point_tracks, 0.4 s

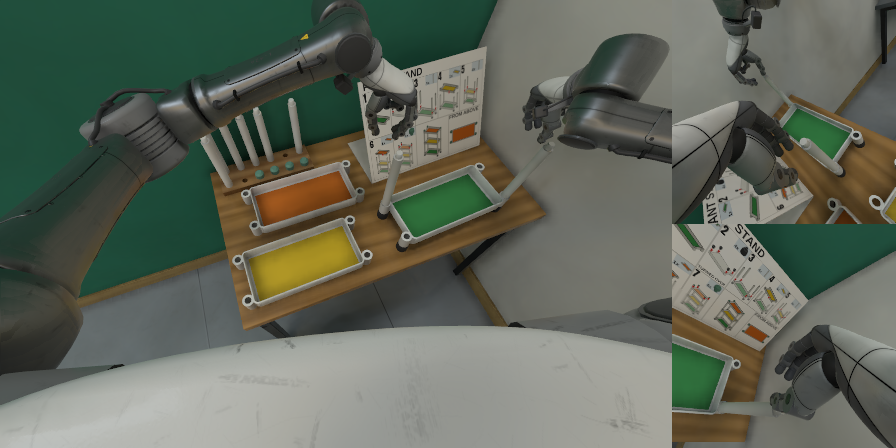R 442 -205 623, 33 47 82, -3 -86 51, 26, tips 15 29 134, 26 72 135, 7 72 135, -11 44 68. L 107 -199 603, -3 45 89, -100 2 -4, 25, tips 15 -30 134, 26 -71 135, 6 -72 135, -11 -45 67. Base. Head -6 61. Camera 751, 0 -48 -88
0: (553.3, 81.0, 0.525)
1: (541.1, 136.8, 0.611)
2: (532.7, 122.1, 0.635)
3: (0.015, 0.029, 0.134)
4: (0.026, 0.072, 0.135)
5: (0.007, 0.072, 0.135)
6: (-0.011, 0.044, 0.068)
10: (398.2, 77.8, 0.496)
11: (374.6, 129.1, 0.602)
12: (395.8, 129.0, 0.604)
13: (0.015, -0.030, 0.134)
14: (0.026, -0.071, 0.135)
15: (0.006, -0.072, 0.135)
16: (-0.011, -0.045, 0.067)
base: (0.000, 0.000, 0.000)
head: (-0.099, 1.070)

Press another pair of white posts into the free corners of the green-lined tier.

0: (495.6, 72.7, 0.545)
1: (493.1, 126.0, 0.633)
2: (480.7, 114.1, 0.658)
6: (-0.011, 0.043, 0.070)
10: (357.8, 40.9, 0.503)
11: (337.3, 96.4, 0.608)
12: (357.8, 96.7, 0.614)
13: (0.016, -0.030, 0.134)
14: (0.025, -0.072, 0.135)
15: (0.006, -0.072, 0.136)
16: (-0.011, -0.044, 0.071)
